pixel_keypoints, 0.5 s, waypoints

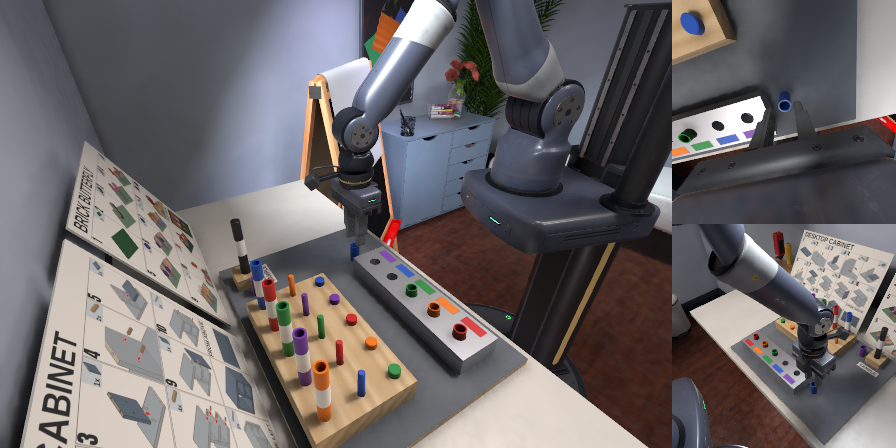R 41 24 716, 3 85 52, -51 -43 75, 28. Base. Camera 471, -3 -85 -52

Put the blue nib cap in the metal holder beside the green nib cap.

R518455519524538518512522517 B500500500
